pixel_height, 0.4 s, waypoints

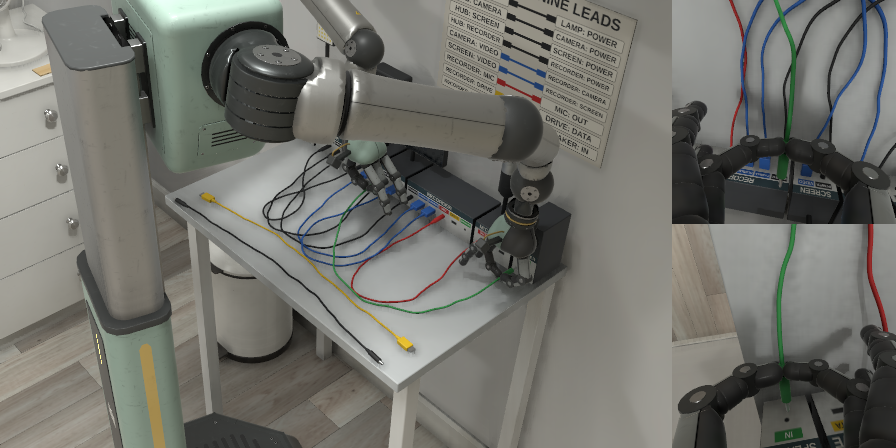R 345 1122 1297, -11 99 3, -62 -9 78, 0, tips 0 -10 129, 23 77 145, 0 7 131, -23 78 145. L 90 1048 1481, 15 99 -2, -67 12 73, 0, tips 0 10 129, 23 -78 145, 0 -6 131, -23 -78 145. Base. Camera 1156, 1 61 79, 100 -2 0

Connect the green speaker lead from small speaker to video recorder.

R500278031500500499500t500506497i500499500m500490494r500500500 L394205073500501500500t500488492i500500500m500520485r500500500 B500500500
